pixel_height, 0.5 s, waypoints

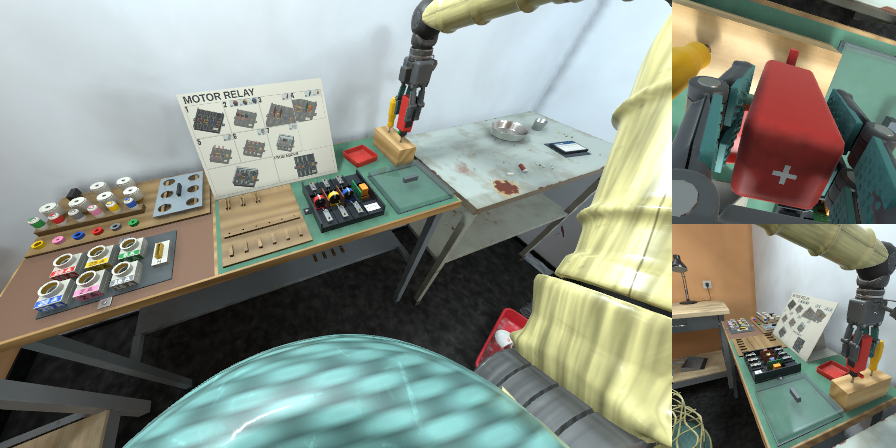R 239 305 786, -1 100 0, 35 0 -94, 52. Camera 482, 0 74 67, 100 0 0

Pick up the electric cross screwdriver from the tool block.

R406111177500500500480
